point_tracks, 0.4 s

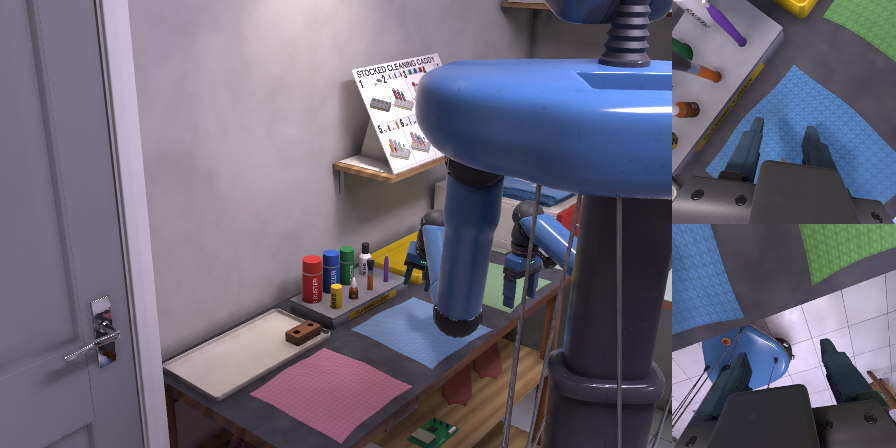R 469 188 1873, -1 93 36, 77 -23 60, 79. L 214 152 1928, -13 68 72, 95 30 -11, 45. Base. Camera 938, 0 -93 -36
0: (523.1, 253.4, 1.830)
1: (506.4, 302.1, 1.843)
2: (530.3, 291.0, 1.903)
10: (426.4, 251.3, 1.841)
11: (428.2, 284.8, 1.925)
12: (404.5, 277.1, 1.932)
base: (0.000, 0.000, 0.000)

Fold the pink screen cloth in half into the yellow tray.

0: (525.2, 254.0, 1.828)
1: (511.4, 303.5, 1.838)
2: (529.5, 291.0, 1.904)
10: (429.3, 251.7, 1.837)
11: (434.8, 289.6, 1.907)
12: (410.6, 278.2, 1.931)
